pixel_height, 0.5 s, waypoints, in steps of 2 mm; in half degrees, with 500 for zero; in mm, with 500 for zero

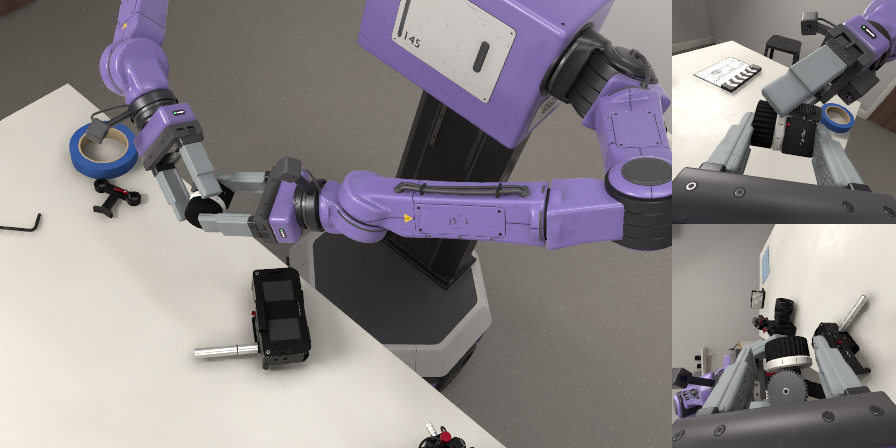R -64 860 670, 50 33 -80, -43 89 10, 63. L -35 867 673, -91 36 21, 22 -1 98, 60. Camera 1840, 12 79 60, 99 -14 0

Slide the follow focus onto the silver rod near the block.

R201182491500499498500 L217201486500500500490
